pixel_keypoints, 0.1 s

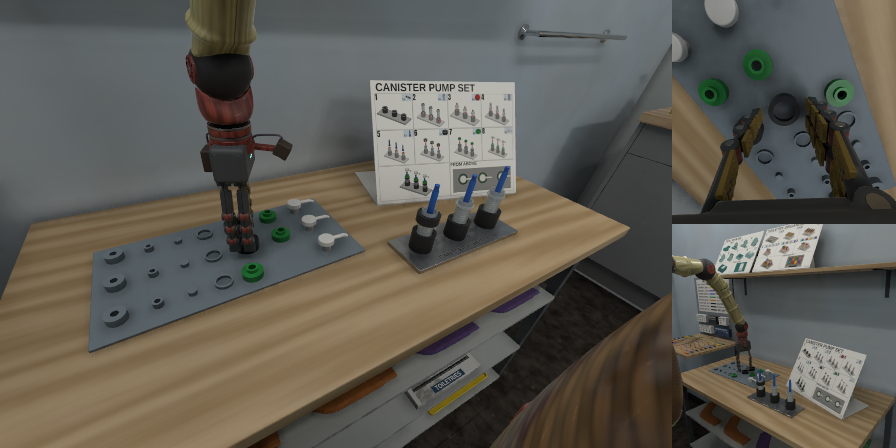R -173 12 575, -6 81 58, 8 58 -81, 59. Base. Camera 397, 6 -82 -57

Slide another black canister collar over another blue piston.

R401434517 B500500500
